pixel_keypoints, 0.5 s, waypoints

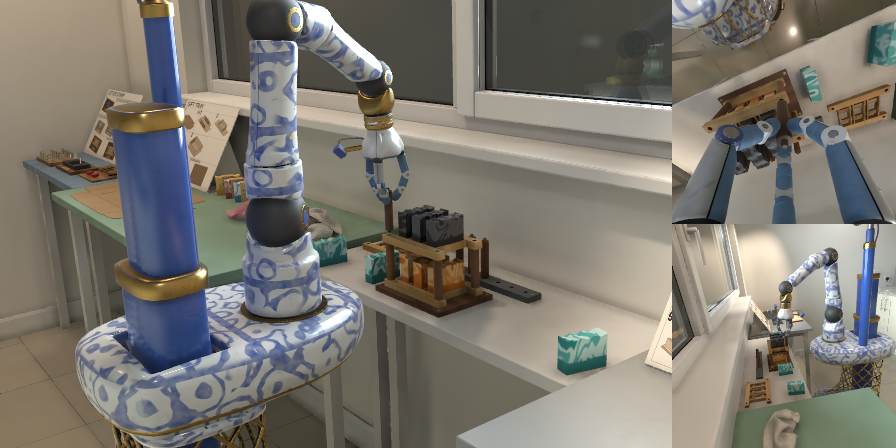R 109 -60 1697, 13 93 34, 30 -36 88, 11, tips 0 -13 146, 11 6 146, -13 7 146. Base. Camera 627, -5 -96 -27

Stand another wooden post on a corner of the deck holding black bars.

R544381501548467499552458503t500524485i470484475m528483477 B501499501
